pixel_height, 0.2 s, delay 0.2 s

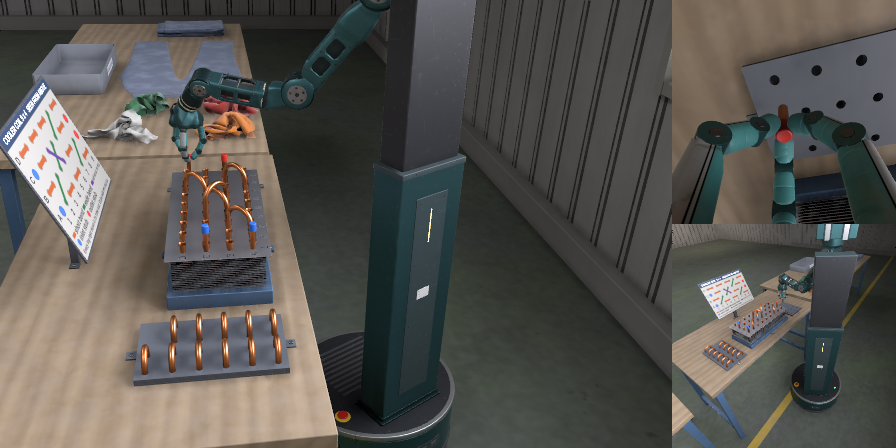R -410 772 1906, -1 100 1, 83 1 -55, 10, tips 0 -13 152, 11 6 152, -13 7 152. Base. Camera 869, 1 46 89, 100 -3 0

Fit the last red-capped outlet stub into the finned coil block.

R192150142500491499490t500510496i487492493m513492492 B500500500
